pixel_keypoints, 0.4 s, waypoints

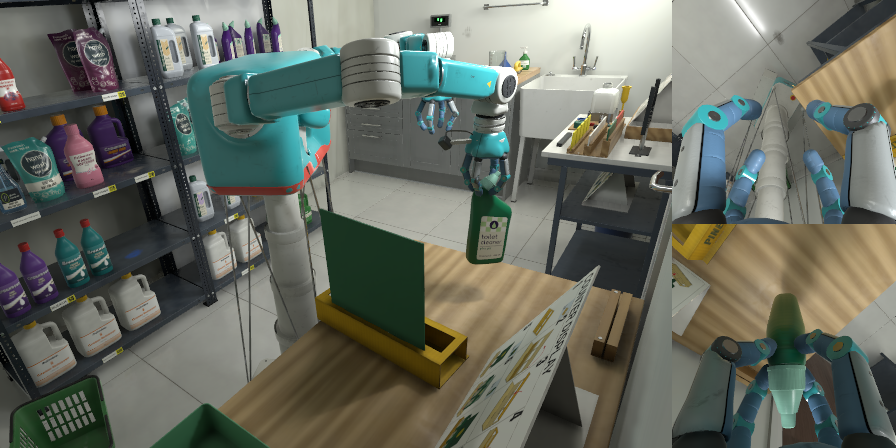R 315 -77 936, 7 89 45, 68 -37 64, 26, tips 0 -17 122, 21 0 123, 0 22 123, -19 0 122. L 285 -277 1248, 8 89 44, 86 16 -48, 55, tips 0 34 123, 34 0 123, 0 -34 123, -35 0 123. Base. Camera 666, -8 -89 -44

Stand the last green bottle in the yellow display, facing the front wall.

R658360447654450450651442450t500526483i463502472m499461471r535502474 L599289500612355498584353502t500501500i500500500m500500500r500500500 B500500500
